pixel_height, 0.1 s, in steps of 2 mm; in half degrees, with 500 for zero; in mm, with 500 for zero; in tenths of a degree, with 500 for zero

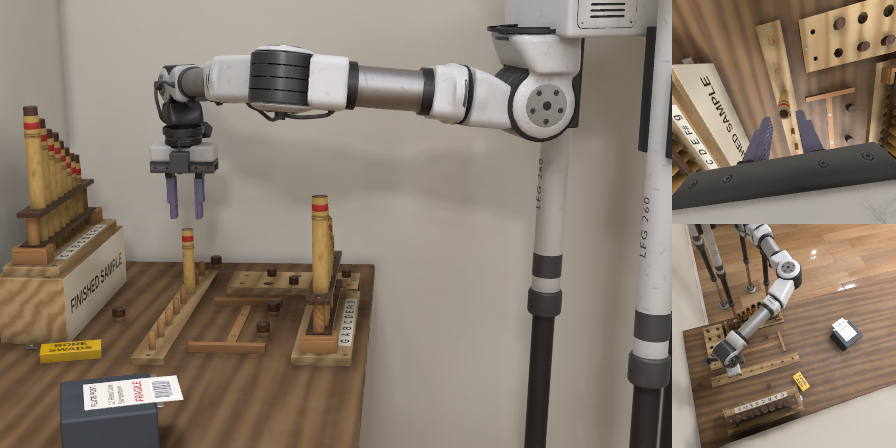R -265 395 1687, 0 100 1, 100 0 -7, 33. Base. Camera 1308, 0 24 97, 100 1 0

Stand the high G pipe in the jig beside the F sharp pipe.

R186212455500500500500 B500500500
